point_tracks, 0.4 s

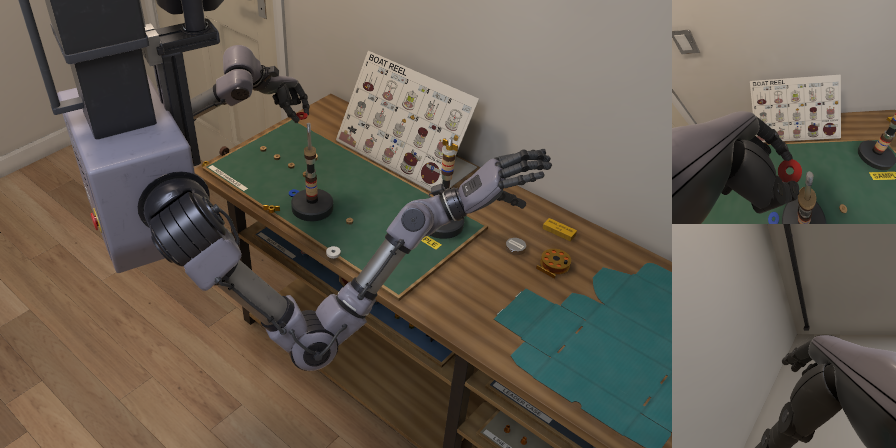R 374 -84 1419, 98 8 17, 17 -74 -65, 96, tips 15 -12 123, 26 105 124, 5 106 125, -16 106 122, -40 102 103. L -95 -288 1940, 42 83 36, -46 54 -70, 13, tips 14 -27 124, 22 -65 125, 5 -45 63, -12 -42 56, -28 -39 51. Base. Camera 1369, -1 -75 -66
0: (470.2, 174.1, 1.398)
1: (519.5, 202.4, 1.456)
2: (540.2, 155.4, 1.381)
3: (0.015, -0.012, 0.123)
4: (0.026, 0.105, 0.124)
5: (0.005, 0.106, 0.125)
6: (-0.016, 0.106, 0.122)
7: (-0.040, 0.102, 0.103)
10: (278.1, 72.1, 1.897)
11: (295.6, 116.1, 1.929)
12: (301.9, 110.6, 1.952)
13: (0.014, -0.027, 0.124)
14: (0.022, -0.065, 0.125)
15: (0.005, -0.045, 0.063)
16: (-0.012, -0.042, 0.056)
17: (-0.028, -0.039, 0.051)
base: (0.000, 0.000, 0.000)

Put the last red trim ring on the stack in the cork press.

0: (470.2, 174.1, 1.398)
1: (519.5, 202.4, 1.457)
2: (540.2, 155.4, 1.381)
10: (279.4, 72.9, 1.894)
11: (298.2, 115.9, 1.931)
12: (302.0, 112.5, 1.945)
13: (0.016, -0.041, 0.120)
14: (0.021, -0.051, 0.121)
15: (0.005, -0.044, 0.063)
16: (-0.011, -0.041, 0.057)
17: (-0.027, -0.039, 0.051)
